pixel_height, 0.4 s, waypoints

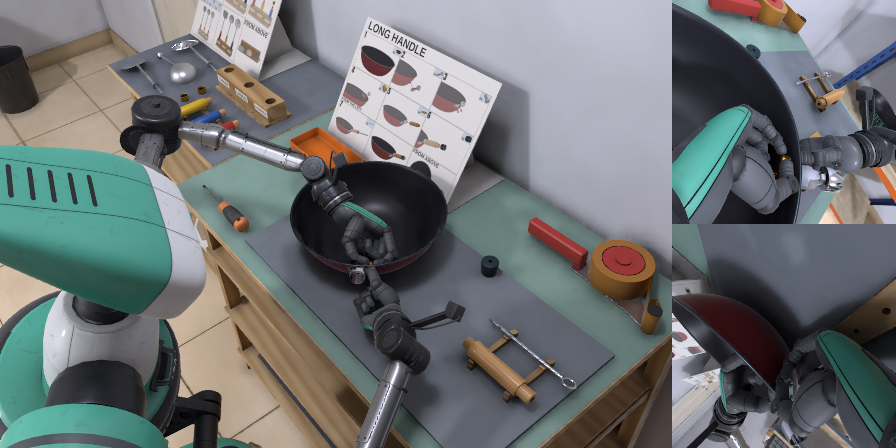R -10 868 806, -39 -28 88, 11 93 34, 0, tips 18 36 107, 20 54 108, 6 45 63, -10 43 56, -22 42 50. L -5 870 808, -3 38 -92, -93 -34 -11, 2, tips 19 -34 106, 19 -56 108, 7 -45 63, -10 -43 56, -22 -42 51. Base. Camera 952, -5 68 73, 100 8 0

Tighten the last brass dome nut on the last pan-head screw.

R368268084500500500501t502509495i501492496m500500500r500500500l500500500 L370268083499498506504t500502500i499499500m500500500r500500500l501500500 B500500500
